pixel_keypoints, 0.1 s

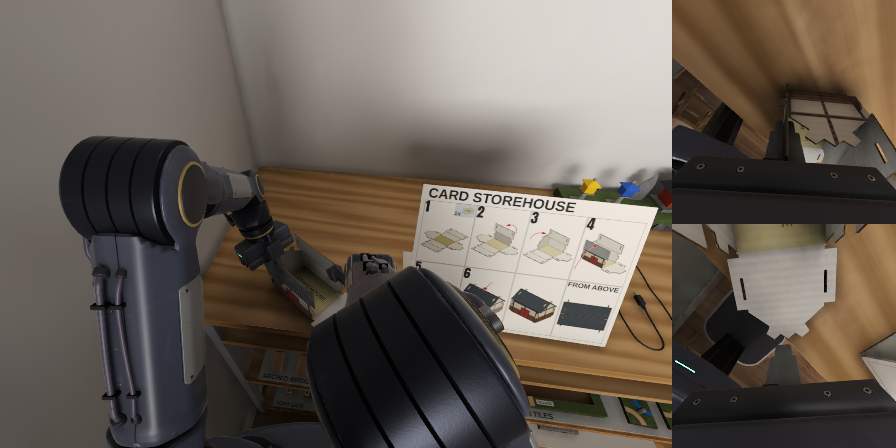R 57 238 643, 2 71 71, 70 -52 50, 0. L -127 123 704, 24 83 50, 69 -51 51, 2. Base. Camera 654, 0 -69 -72

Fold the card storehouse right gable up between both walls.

R526627520520675517527665517 L424515501446577498441583503 B500500500
